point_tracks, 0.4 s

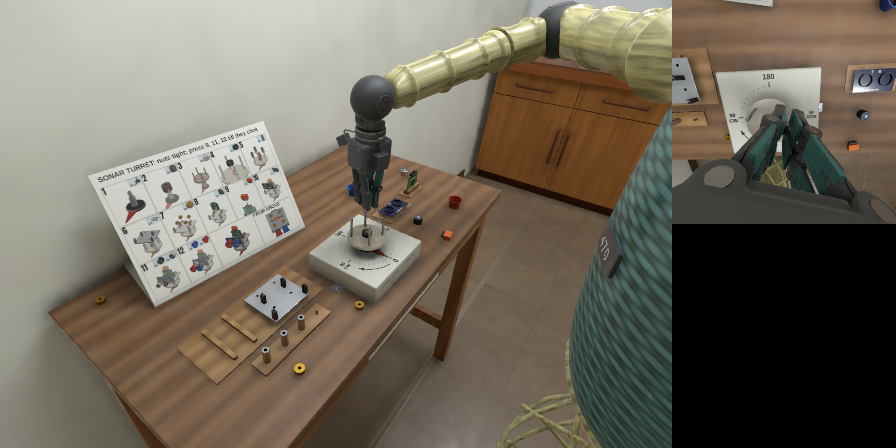R 70 -59 896, 0 80 59, 84 -32 43, 8. Base. Camera 648, 0 -81 -59
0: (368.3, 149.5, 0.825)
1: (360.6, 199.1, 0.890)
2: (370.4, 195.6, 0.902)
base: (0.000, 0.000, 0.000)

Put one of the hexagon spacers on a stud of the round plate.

0: (368.2, 154.3, 0.831)
1: (361.9, 202.7, 0.898)
2: (368.8, 200.2, 0.907)
